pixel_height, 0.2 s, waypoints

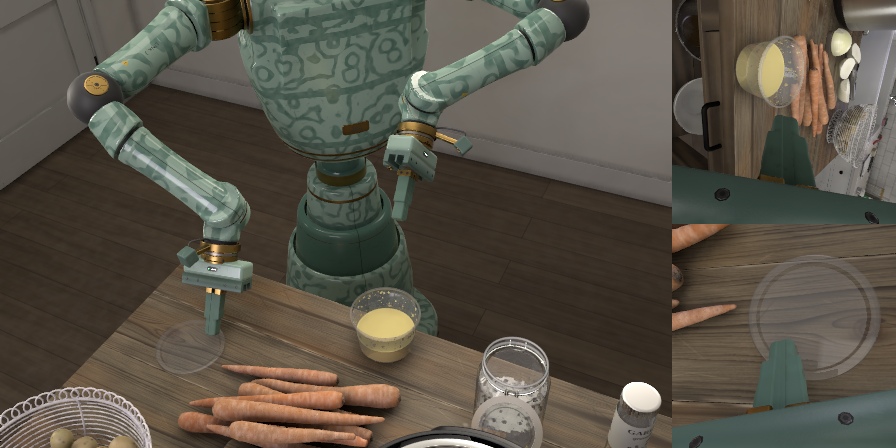R -276 949 860, -16 81 -56, -96 1 29, 0. L 57 796 960, -26 62 -74, -43 -76 -49, 0. Camera 974, -4 65 76, 100 6 0

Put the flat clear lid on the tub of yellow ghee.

R238318018502500500500 L399213178500500500500
